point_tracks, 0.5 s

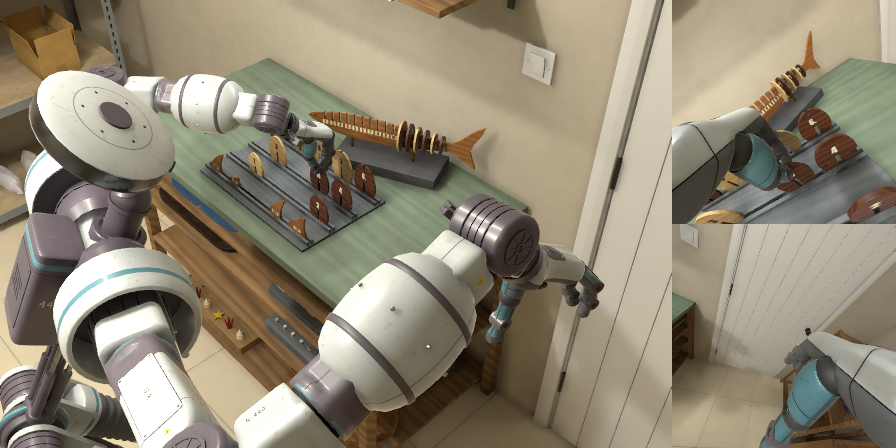R 293 134 1124, 3 76 65, 91 -29 29, 119, tips 21 -14 152, 30 130 154, 6 130 155. L -44 -158 2096, 7 72 69, -75 49 -44, 1, tips 22 -48 154, 29 -69 154, 6 -69 156. Base. Camera 1360, -3 -76 -65
0: (548.5, 255.0, 1.045)
1: (495.5, 330.6, 1.103)
2: (575.0, 299.8, 1.144)
3: (0.021, -0.014, 0.152)
4: (0.030, 0.130, 0.154)
5: (0.006, 0.130, 0.155)
10: (314.9, 129.2, 2.014)
11: (316.0, 166.6, 2.092)
12: (321.8, 163.0, 2.101)
13: (0.022, -0.048, 0.154)
14: (0.029, -0.069, 0.154)
15: (0.006, -0.069, 0.156)
base: (0.000, 0.000, 0.000)

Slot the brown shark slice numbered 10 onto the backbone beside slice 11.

0: (548.6, 255.1, 1.045)
1: (495.5, 330.7, 1.103)
2: (575.0, 299.9, 1.144)
10: (319.7, 104.3, 1.982)
11: (320.7, 143.2, 2.060)
12: (326.9, 140.4, 2.067)
13: (0.023, -0.066, 0.147)
14: (0.029, -0.059, 0.150)
15: (0.006, -0.060, 0.152)
